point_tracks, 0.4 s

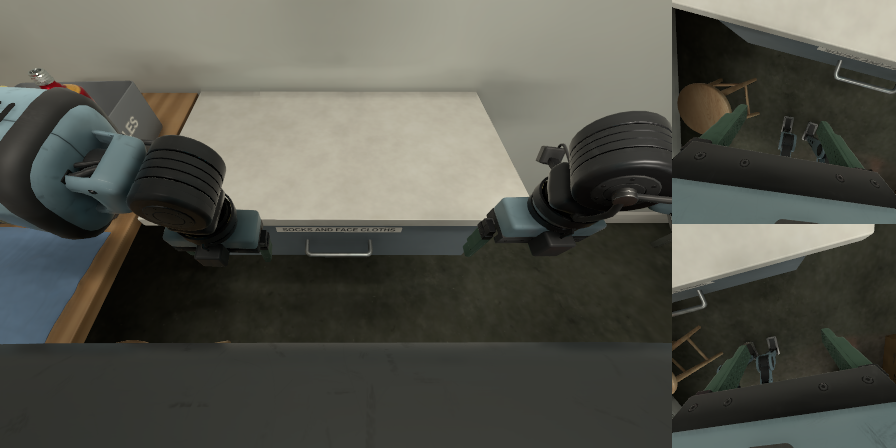R 280 41 425, 5 47 88, 100 -2 -5, 100. L -172 51 434, -11 42 90, 99 4 10, 98. Base. Head 0 58. Camera 1252, 0 -53 -85
0: (552.6, 210.1, 0.319)
1: (465.6, 247.8, 0.428)
2: (539.1, 246.6, 0.422)
10: (210.9, 222.8, 0.326)
11: (269.4, 253.6, 0.440)
12: (198.4, 251.5, 0.429)
base: (0.000, 0.000, 0.000)
head: (-0.002, 1.011)

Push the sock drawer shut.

0: (552.8, 210.0, 0.319)
1: (465.7, 247.7, 0.428)
2: (539.3, 246.6, 0.422)
10: (205.5, 220.5, 0.324)
11: (266.3, 252.9, 0.437)
12: (192.7, 251.0, 0.425)
head: (-0.002, 1.010)
